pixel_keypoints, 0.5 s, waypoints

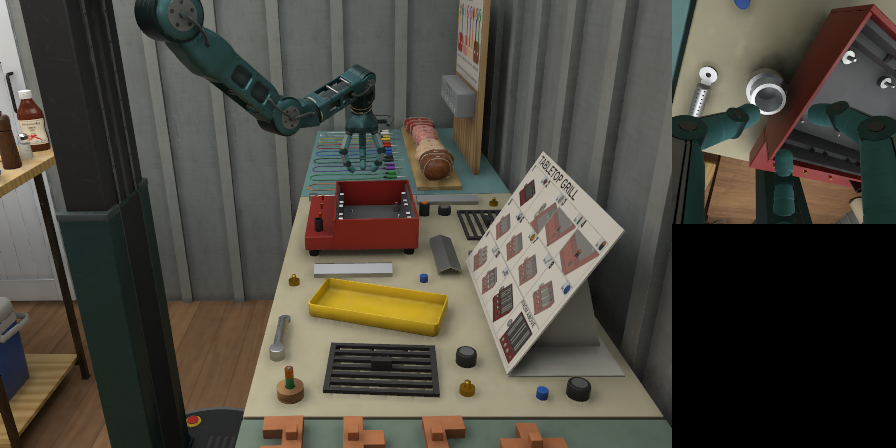R 75 -161 1641, 4 98 21, -5 21 -98, 50, tips 0 -33 153, 29 17 152, -29 17 153. Base. Camera 627, -3 -92 -39

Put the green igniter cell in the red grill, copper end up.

R557363387561428400555440394t500501500i500500500m500500500
